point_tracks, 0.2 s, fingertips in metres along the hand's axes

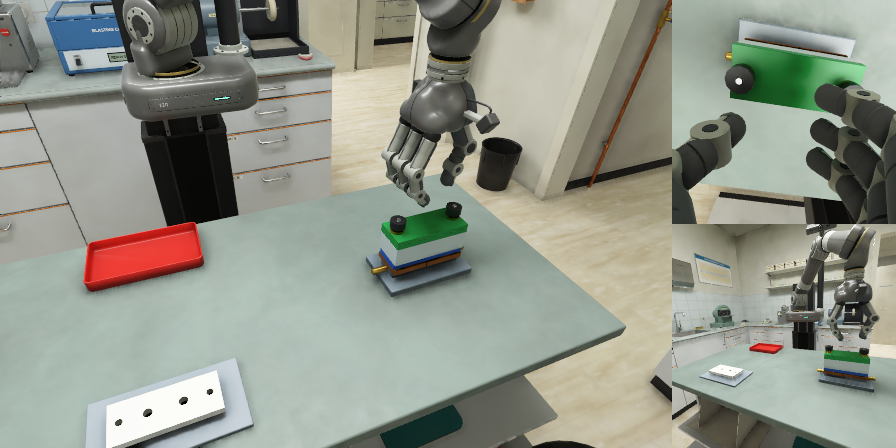R 157 -74 714, -2 80 60, -88 28 -39, 53, tips 0 -44 176, 30 32 178, 0 32 178, -30 32 178. Base. Camera 545, 2 -80 -60
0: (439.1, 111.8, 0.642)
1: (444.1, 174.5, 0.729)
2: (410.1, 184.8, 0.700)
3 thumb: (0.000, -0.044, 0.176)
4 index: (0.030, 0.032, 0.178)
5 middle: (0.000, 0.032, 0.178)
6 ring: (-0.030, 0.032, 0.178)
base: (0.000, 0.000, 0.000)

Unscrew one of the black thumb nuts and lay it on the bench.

0: (453.0, 113.7, 0.642)
1: (457.8, 180.7, 0.717)
2: (422.2, 181.9, 0.712)
3 thumb: (0.000, -0.036, 0.176)
4 index: (0.030, 0.030, 0.178)
5 middle: (0.000, 0.030, 0.178)
6 ring: (-0.030, 0.029, 0.178)
